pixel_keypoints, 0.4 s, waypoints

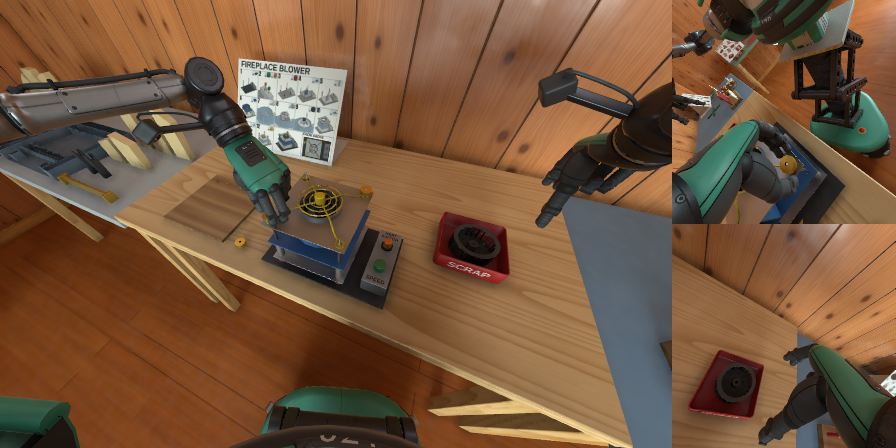R 350 -41 367, 1 66 75, 63 -59 51, 96, tips 15 -12 123, 23 106 124, 6 106 126, -10 40 66, -22 39 60. L -132 -21 435, 1 65 76, -74 -51 44, 34, tips 15 -22 124, 24 -71 125, 6 -71 125, -10 -41 62, -21 -39 56. Base. Head 4 41. Camera 481, -1 -66 -75

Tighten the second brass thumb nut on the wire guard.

R779354500t500500500i500500500m500501500r500500500l500500500 L412402497418484465443480530t500500500i500500500m500500500r500500503l500500502 B500500500
